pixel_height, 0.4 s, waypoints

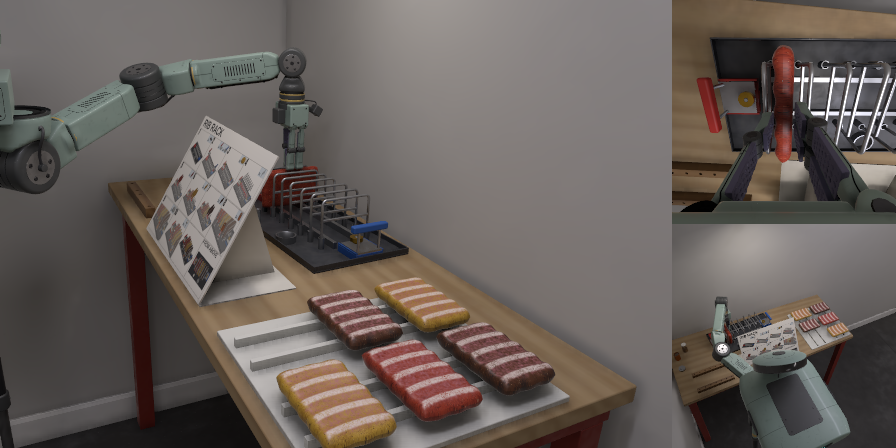R -98 375 1523, 1 100 0, 53 -1 -85, 25. Base. Camera 505, 2 34 94, 100 -5 0

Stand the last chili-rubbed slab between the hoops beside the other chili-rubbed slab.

R290157137501502501501 B500500500
